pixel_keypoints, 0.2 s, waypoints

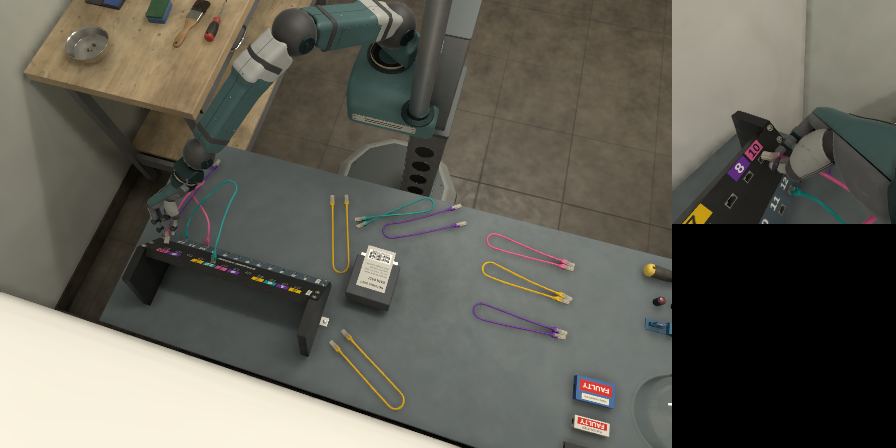R -436 20 1199, 2 91 41, -98 -6 19, 1, tips 15 36 124, 16 59 126, 6 45 62. Base. Camera 2090, -5 -38 -93

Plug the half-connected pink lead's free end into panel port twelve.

R324448505335513506330512504t500510497i501489496m500500501
